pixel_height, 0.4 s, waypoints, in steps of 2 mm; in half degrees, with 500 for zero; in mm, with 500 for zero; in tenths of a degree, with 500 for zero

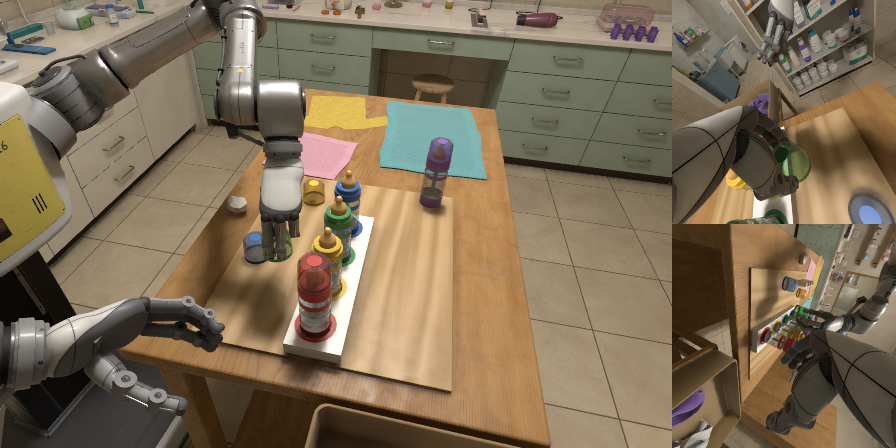R -157 445 262, 89 42 -19, 13 16 98, 78, tips 11 4 134, 24 98 135, 6 98 135, -12 99 132. L -93 502 555, -1 100 7, -7 -7 100, 44, tips 14 -20 134, 26 -81 135, 6 -79 135, -11 -44 64. Base. Camera 1499, 1 64 77, 100 -2 0

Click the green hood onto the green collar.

R191370527500500500499t500500500i500500500m500500501r500500500 L310196535509500500486t502469492i498516497m499515495r500499498 B500500500
